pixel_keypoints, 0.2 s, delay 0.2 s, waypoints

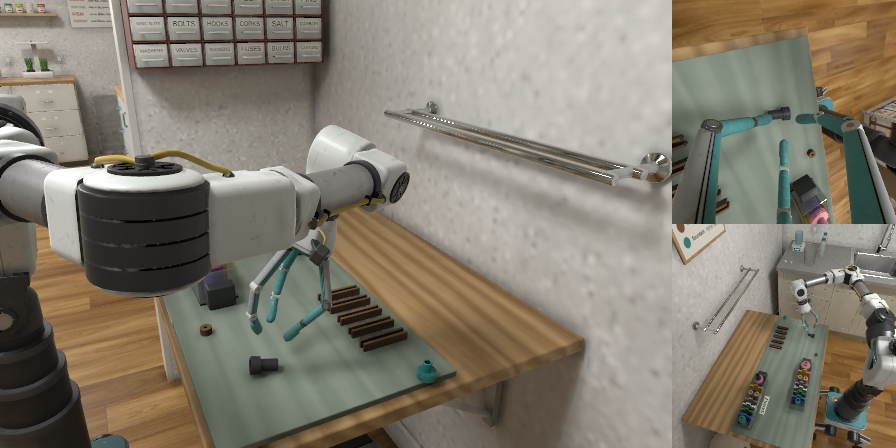R -100 162 803, -37 89 28, -88 -43 19, 42, tips 0 -28 200, 23 14 199, -24 14 200. Base. Camera 1332, 0 -93 -38

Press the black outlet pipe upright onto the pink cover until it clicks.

R462553500451663501421638500t500500500i500500500m500500500 B500500500
